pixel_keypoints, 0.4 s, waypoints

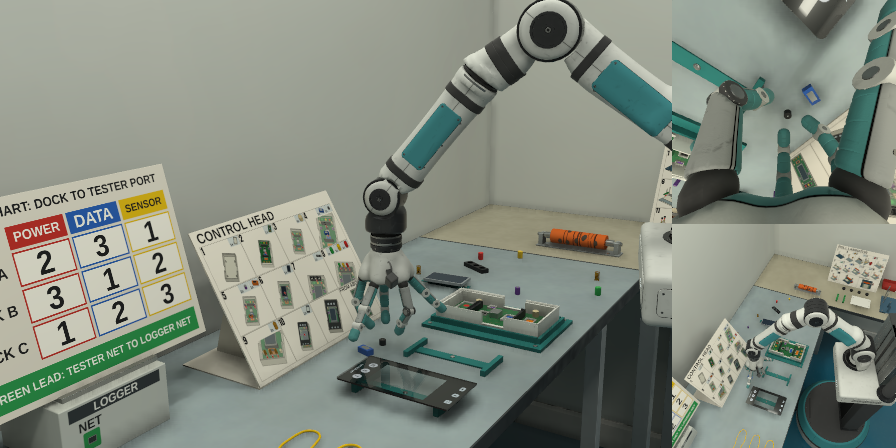R 99 191 1490, 3 97 24, -61 -17 77, 48, tips 0 -32 147, 113 -36 129, 19 26 147, -19 26 146, -111 -36 131. Base. Camera 616, -3 -97 -25

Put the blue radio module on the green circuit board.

R527578498541674497516658500t500501500i500500500m499499500r500500500l498500499
